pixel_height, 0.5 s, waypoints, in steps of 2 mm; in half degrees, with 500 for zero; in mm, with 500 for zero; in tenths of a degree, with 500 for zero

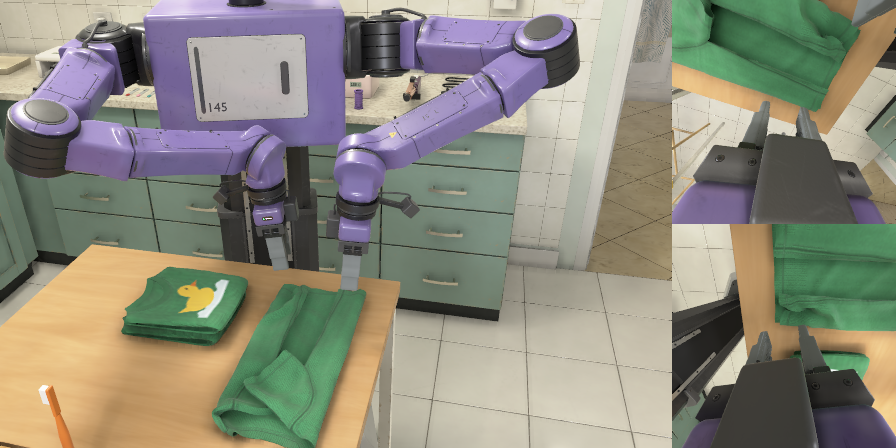R -112 619 979, 12 99 0, -2 0 -100, 41. L 14 600 886, -9 100 0, 6 0 100, 40. Base. Camera 1504, -1 49 87, 100 2 0

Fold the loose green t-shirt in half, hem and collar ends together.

R288273422500525502502 L353282422500520502503 B500500500
